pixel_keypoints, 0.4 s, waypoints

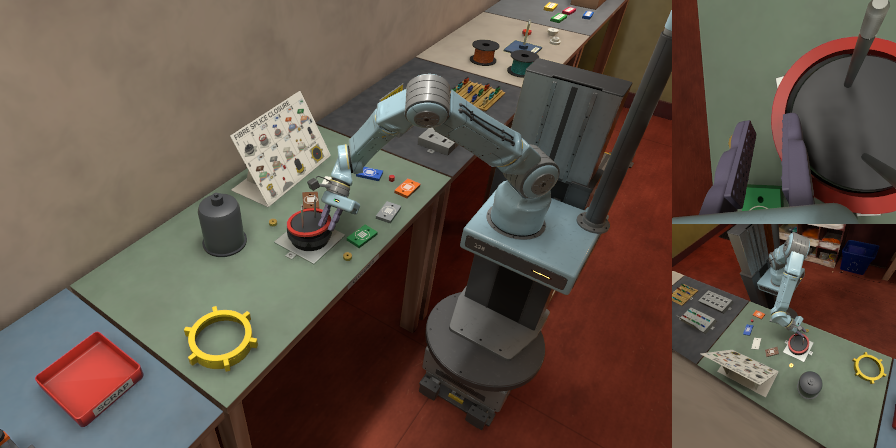R -34 -2 1449, -38 92 -3, -79 -31 53, 23. Camera 1040, 0 -75 -66

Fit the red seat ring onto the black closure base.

R503406468498474461474461476
